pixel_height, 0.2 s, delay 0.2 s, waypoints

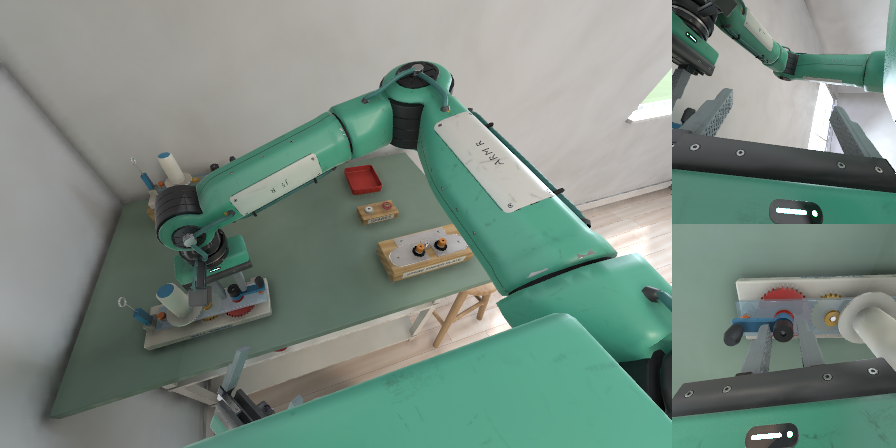R -209 468 245, 1 100 0, -90 1 -44, 29. L -107 450 83, 36 -70 61, 80 -11 -59, 110. Base. Head -17 48. Camera 546, 0 74 67, 100 0 0

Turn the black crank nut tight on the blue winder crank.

R231287079500394500500 L265378097500500500500 B500500500 E501500
